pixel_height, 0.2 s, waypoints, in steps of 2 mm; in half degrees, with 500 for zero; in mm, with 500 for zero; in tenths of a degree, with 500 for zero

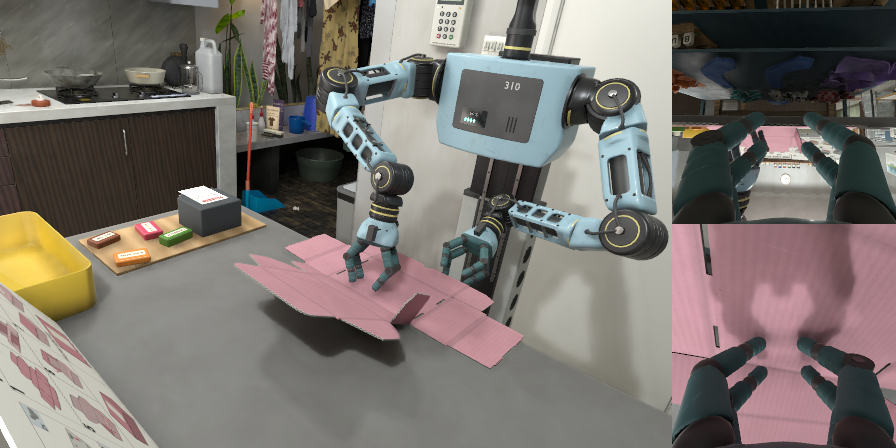R 108 493 835, -14 97 -21, 87 1 -49, 31, tips 19 -26 129, 19 21 128, -19 27 131, -19 -27 131. L 320 501 911, -61 49 -62, 72 1 -70, 40, tips 19 28 131, 19 -28 131, -19 -28 131, -19 28 131. Base. Camera 1334, 3 40 91, 100 -8 0

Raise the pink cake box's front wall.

R367282416499500499508t500499501i500507502m500500500r500500500 L450279409495501504499t500500500i500499500m500499500r500501500 B500500500
